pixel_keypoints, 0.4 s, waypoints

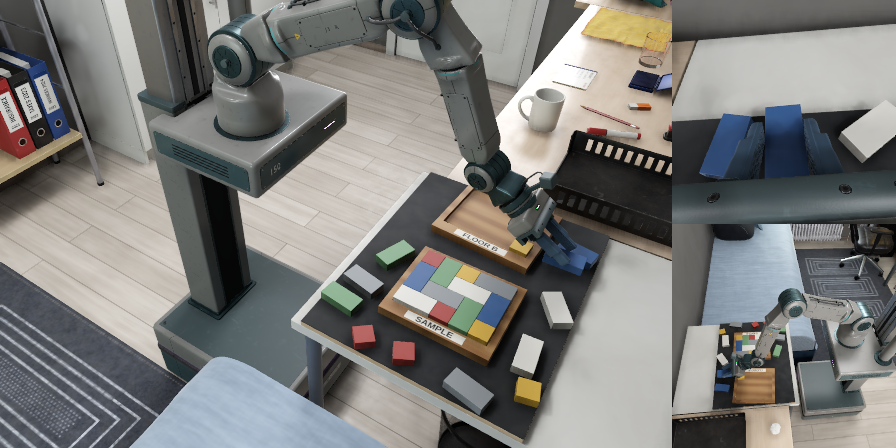R 447 54 1100, 70 71 6, -53 57 -63, 36. Base. Camera 852, 0 -74 -67

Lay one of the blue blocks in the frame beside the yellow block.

R679465470721499497725526496 B500500500
